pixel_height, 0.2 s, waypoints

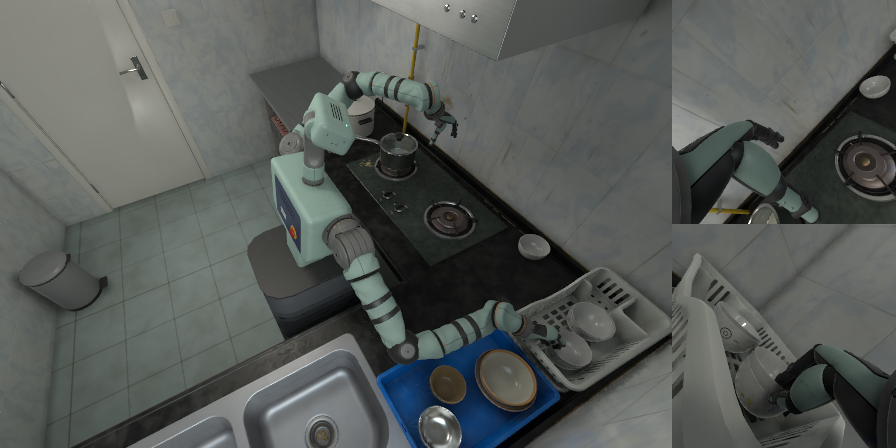R 585 965 318, 49 85 -17, 80 -52 -29, 2, tips 12 31 105, 19 44 106, 4 47 105. L 337 658 917, 0 100 0, -90 0 -45, 81, tips 13 10 103, 18 -89 104, 3 -90 105. Base. Camera 1061, -4 77 64, 100 5 0

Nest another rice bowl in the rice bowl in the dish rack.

R549342096500500500508t501496499i500510500m500506500 L442138402500500500500 B500500500
